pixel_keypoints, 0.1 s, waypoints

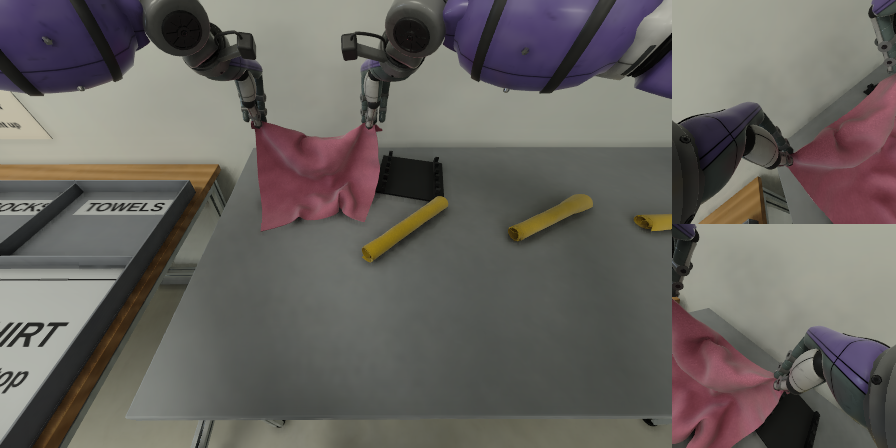R 65 -211 478, -2 56 83, -12 -82 55, 0, tips 15 37 126, 22 50 126, 4 49 126, -13 47 122. L -153 -211 478, 2 56 83, -13 82 -56, 0, tips 14 -39 126, 21 -51 126, 3 -49 126, -13 -47 122. Base. Head 0 46. Camera 1243, 0 -70 -72

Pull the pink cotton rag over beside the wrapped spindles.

R545207437536330439533323442t501514496i498492497m500497499r500500500 L390211422414331441417322442t502486496i499509497m501504498r500499500 B500500500 E500499
